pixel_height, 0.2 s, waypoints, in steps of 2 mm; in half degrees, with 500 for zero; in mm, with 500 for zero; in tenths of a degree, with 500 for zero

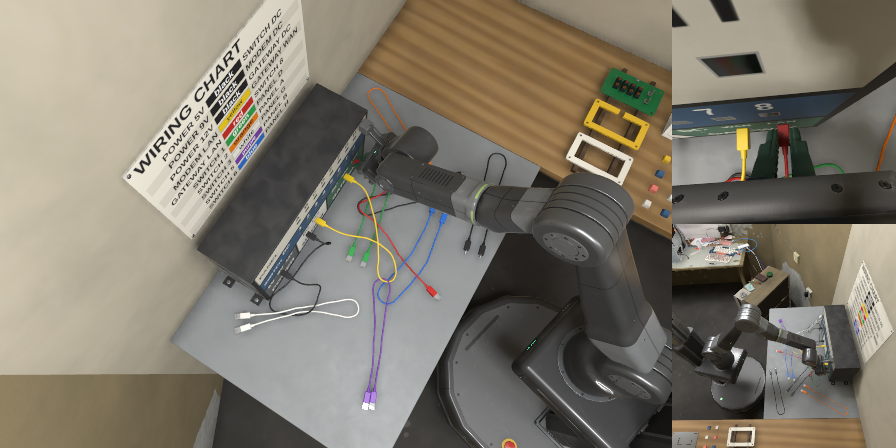R 51 1049 484, -43 86 27, 53 0 85, 12. Base. Camera 1878, -1 95 30, 100 1 0

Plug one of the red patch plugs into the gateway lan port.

R360162415499499500511 B499500500
